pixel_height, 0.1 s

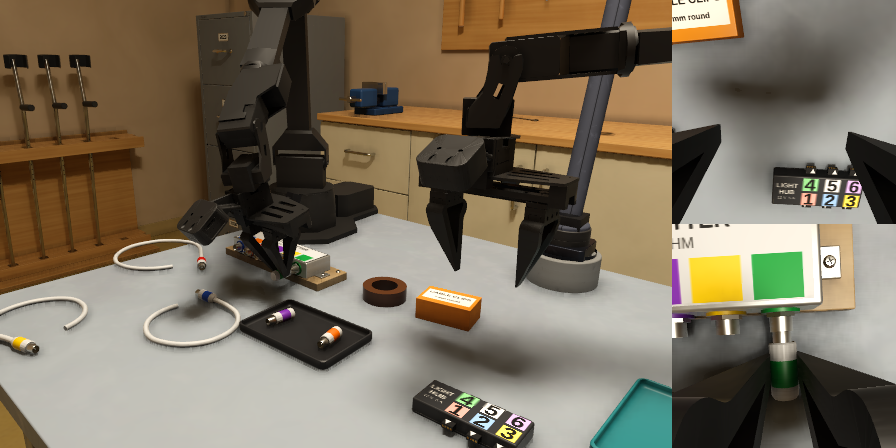R -79 283 705, 19 97 17, 72 -2 -69, 13. L 155 207 518, -1 100 -2, 76 -1 -65, 66. Camera 315, 0 29 96, 100 0 0

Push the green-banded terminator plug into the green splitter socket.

R281267032500500500490 L485266109500500500500
